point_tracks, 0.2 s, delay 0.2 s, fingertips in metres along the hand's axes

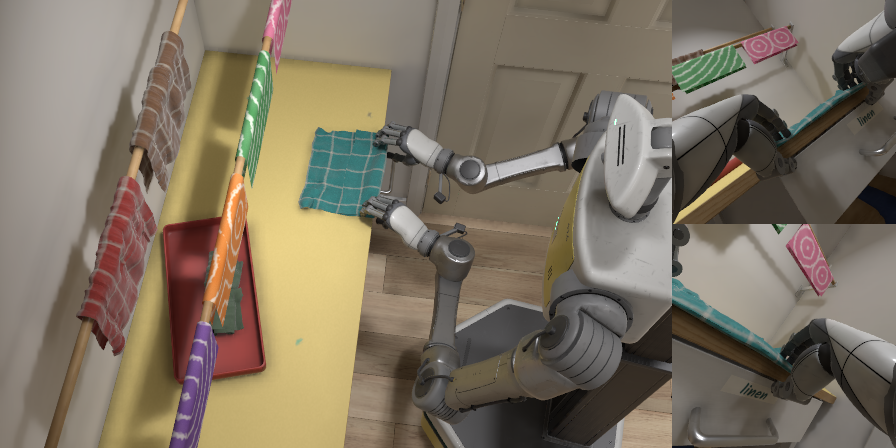R 123 -189 2014, -65 -5 76, -55 -66 -52, 34, tips 15 26 134, 25 76 135, 6 76 136, -12 76 131. L 96 -26 1926, -63 -9 78, 52 69 50, 34, tips 15 -26 134, 25 -76 135, 7 -76 135, -11 -76 131. Base. Camera 2441, 0 -47 -88
0: (418.8, 146.6, 1.923)
1: (389.4, 155.2, 2.028)
2: (378.3, 140.1, 2.000)
3 thumb: (0.015, 0.026, 0.134)
4 index: (0.025, 0.076, 0.135)
5 middle: (0.006, 0.076, 0.136)
6 ring: (-0.012, 0.076, 0.131)
10: (409.9, 216.5, 1.833)
11: (380.6, 220.1, 1.940)
12: (369.4, 204.5, 1.913)
13 thumb: (0.015, -0.026, 0.134)
14 index: (0.025, -0.076, 0.135)
15 middle: (0.007, -0.076, 0.135)
16 ring: (-0.011, -0.076, 0.131)
base: (0.000, 0.000, 0.000)

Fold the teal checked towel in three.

0: (419.1, 146.1, 1.923)
1: (388.9, 153.8, 2.026)
2: (379.4, 140.8, 2.002)
3 thumb: (0.016, 0.031, 0.134)
4 index: (0.025, 0.071, 0.135)
5 middle: (0.006, 0.070, 0.136)
6 ring: (-0.012, 0.072, 0.131)
10: (410.2, 216.7, 1.833)
11: (380.2, 219.4, 1.938)
12: (370.4, 205.8, 1.915)
13 thumb: (0.016, -0.030, 0.134)
14 index: (0.025, -0.070, 0.136)
15 middle: (0.007, -0.071, 0.136)
16 ring: (-0.011, -0.071, 0.131)
